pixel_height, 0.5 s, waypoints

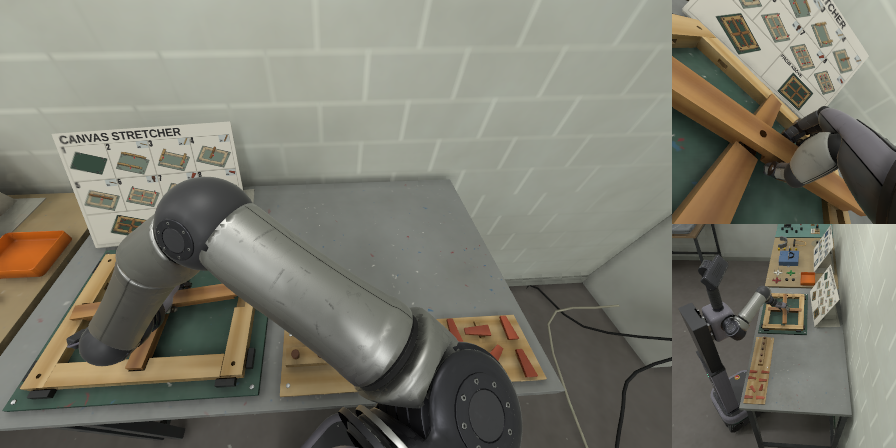R -358 546 270, -10 97 24, 1 -24 97, 24, tips 9 18 104, 14 54 105, 4 56 105, -11 58 102. Base. Head -43 48. Camera 587, 0 74 67, 100 0 0

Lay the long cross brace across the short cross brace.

R175296037504503502484t512540481i503481492m500488496r500493498 B500500500 E501500
